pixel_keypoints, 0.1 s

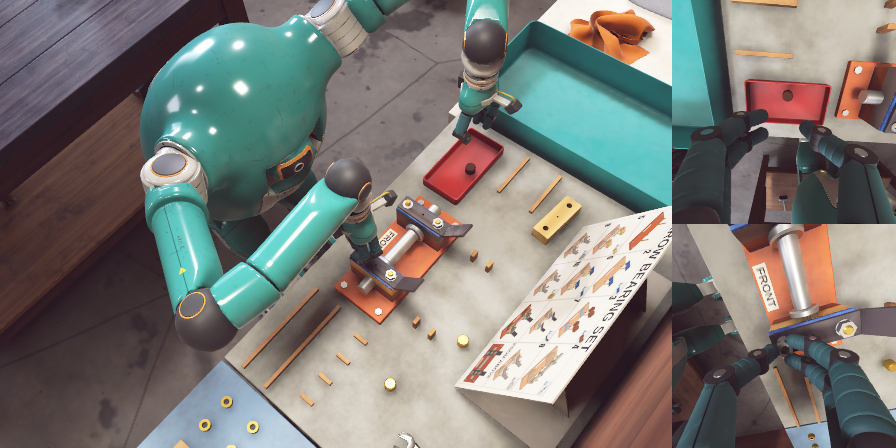R 44 46 1245, 11 48 87, 56 70 -45, 6, tips 0 -14 145, 12 11 146, -12 7 146. L 270 -185 1307, 10 49 87, -65 69 -31, 34, tips 0 26 145, 12 -25 146, -12 -25 147. Base. Camera 1209, -11 -49 -86

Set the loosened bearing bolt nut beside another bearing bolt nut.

R517489501518527502528545500t500498499i500504499m500508500 L641297500629370501643345499t500500500i500500500m500499500 B500500500
